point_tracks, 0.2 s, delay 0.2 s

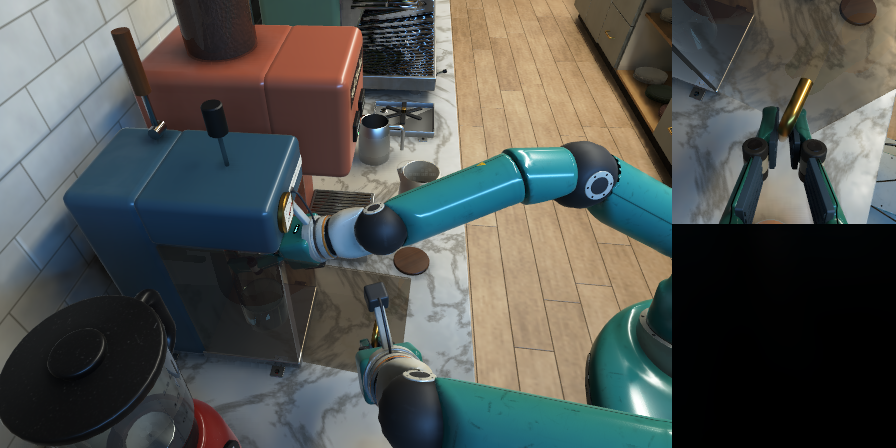R -145 42 720, -89 15 42, 21 -70 68, 50. L 53 175 633, -9 3 100, 98 -15 9, 8. Camera 1639, -4 -71 -71
0: (309.4, 239.2, 0.669)
1: (236.5, 266.2, 0.696)
2: (251.6, 233.8, 0.744)
10: (390.8, 373.8, 0.514)
11: (382.5, 345.8, 0.635)
12: (363.0, 349.4, 0.632)

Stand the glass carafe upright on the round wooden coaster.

0: (324.0, 240.0, 0.664)
1: (251.3, 264.2, 0.695)
2: (263.1, 237.1, 0.735)
10: (391.8, 374.2, 0.513)
11: (380.4, 346.6, 0.633)
12: (366.4, 349.2, 0.632)
